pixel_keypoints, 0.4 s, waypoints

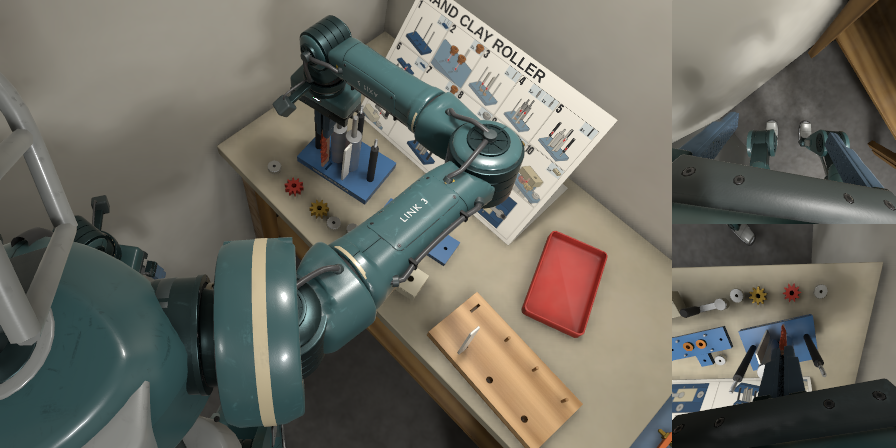R -19 -169 1000, -2 44 90, -81 -54 24, 3. L -376 86 1018, -1 29 96, 99 13 -3, 110. Base. Camera 981, 3 -45 -89

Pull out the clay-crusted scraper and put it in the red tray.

R505221373508315383495299388 L267546500 B500500500
